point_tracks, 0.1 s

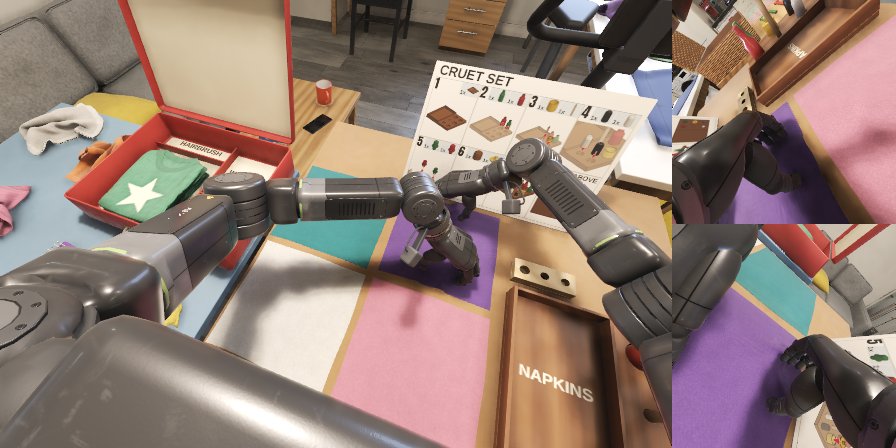R 273 -29 723, 3 55 83, -92 -31 24, 60, tips 15 9 124, 21 83 125, 4 85 125, -13 85 122, -28 87 109. L 232 106 634, 0 54 84, -92 -33 21, 60, tips 15 -9 124, 21 -84 125, 4 -84 126, -12 -84 122, -28 -87 109. Base. Head 20 54. Camera 608, -2 -55 -84
0: (460.5, 178.4, 0.623)
1: (461.3, 216.1, 0.714)
2: (428.6, 206.5, 0.733)
3: (0.015, 0.009, 0.124)
4: (0.021, 0.083, 0.125)
5: (0.004, 0.085, 0.125)
6: (-0.013, 0.085, 0.122)
7: (-0.028, 0.087, 0.109)
10: (461.7, 245.5, 0.533)
11: (423.2, 265.2, 0.643)
12: (460.0, 278.6, 0.626)
13: (0.015, -0.009, 0.124)
14: (0.021, -0.084, 0.125)
15: (0.004, -0.084, 0.126)
16: (-0.012, -0.084, 0.122)
17: (-0.028, -0.087, 0.109)
base: (0.000, 0.000, 0.000)
head: (0.351, 0.948)

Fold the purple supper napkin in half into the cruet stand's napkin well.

0: (461.9, 179.6, 0.624)
1: (463.2, 217.4, 0.714)
2: (429.6, 207.7, 0.734)
4: (0.021, 0.084, 0.125)
5: (0.004, 0.090, 0.126)
7: (-0.028, 0.086, 0.109)
10: (458.3, 245.1, 0.536)
11: (419.6, 264.6, 0.646)
12: (457.7, 278.6, 0.628)
15: (0.004, -0.091, 0.126)
16: (-0.012, -0.085, 0.122)
head: (0.348, 0.948)
